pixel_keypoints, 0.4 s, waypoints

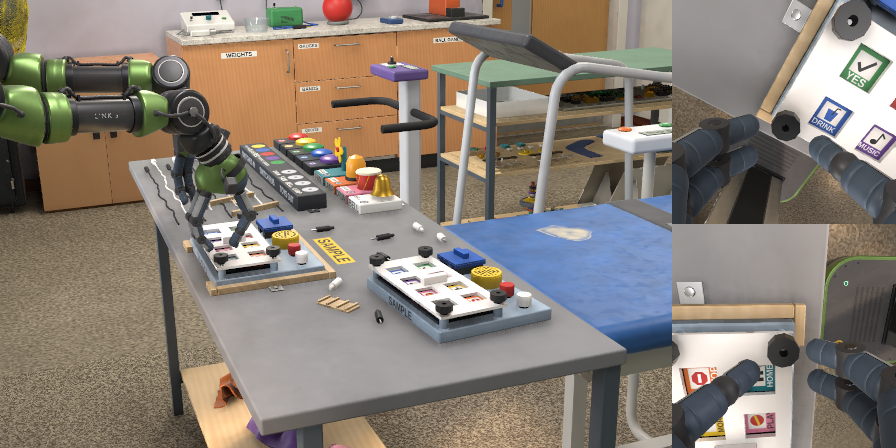R -200 27 1580, -5 96 27, -91 7 -41, 31, tips 0 -25 145, 12 23 147, -12 23 147. L -273 -50 1787, -1 94 34, 67 26 -69, 34, tips 0 26 145, 12 -25 147, -12 -25 147. Base. Camera 1387, -3 -95 -30

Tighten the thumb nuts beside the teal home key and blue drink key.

R385421500397520499371524501t500500500i500500500m500500500 L362380503375471509349466494t500500500i500500500m500499500 B500500500
